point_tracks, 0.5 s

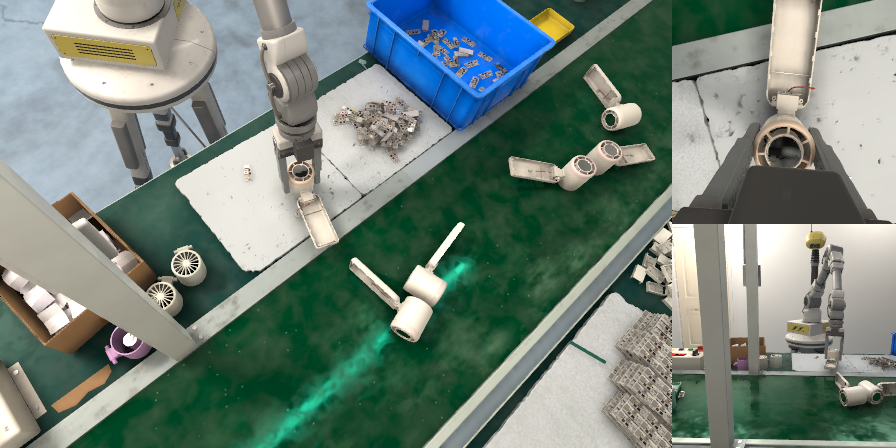R -69 -83 877, -1 58 81, -92 32 -24, 53. Camera 1559, 9 -42 -90
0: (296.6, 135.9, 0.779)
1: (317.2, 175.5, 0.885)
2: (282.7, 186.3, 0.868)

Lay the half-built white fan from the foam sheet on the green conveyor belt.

0: (296.9, 120.6, 0.740)
1: (317.1, 164.4, 0.846)
2: (283.9, 174.6, 0.830)
